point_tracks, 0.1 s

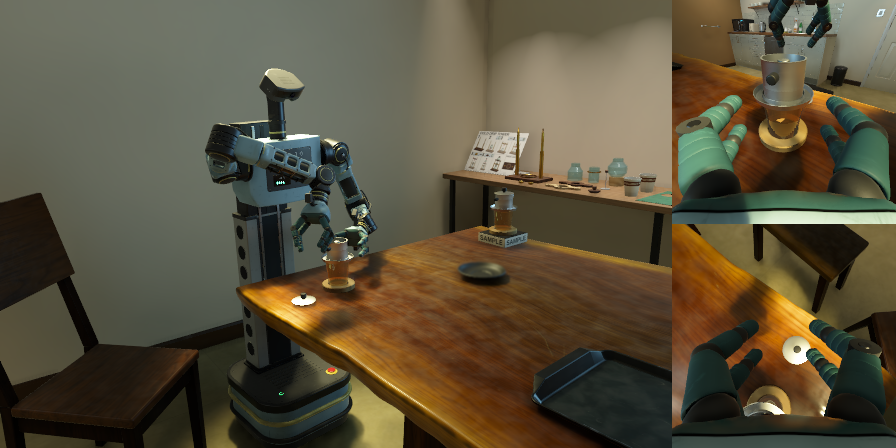R -73 61 1511, -13 90 -41, -96 -2 27, 52, tips 19 -34 131, 19 34 131, -19 34 131, -19 -34 131. L 32 77 1717, -34 34 -87, -94 -5 35, 88, tips 18 52 131, 19 -52 131, -19 -53 131, -19 52 131. Base. Camera 609, -5 -97 -25
0: (315.8, 207.1, 1.561)
1: (321.5, 244.8, 1.501)
2: (297.8, 244.1, 1.521)
3: (0.019, -0.034, 0.131)
4: (0.019, 0.034, 0.131)
5: (-0.019, 0.034, 0.131)
6: (-0.019, -0.034, 0.131)
10: (356.1, 233.5, 1.822)
11: (329.3, 245.8, 1.736)
12: (360.5, 247.9, 1.698)
13: (0.018, 0.052, 0.131)
14: (0.019, -0.052, 0.131)
15: (-0.019, -0.053, 0.131)
16: (-0.019, 0.052, 0.131)
base: (0.000, 0.000, 0.000)

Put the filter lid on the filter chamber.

0: (300.7, 214.2, 1.576)
1: (314.8, 249.9, 1.521)
2: (289.9, 251.4, 1.518)
10: (356.1, 233.4, 1.822)
11: (329.2, 245.8, 1.736)
12: (360.6, 247.9, 1.698)
15: (-0.019, -0.052, 0.131)
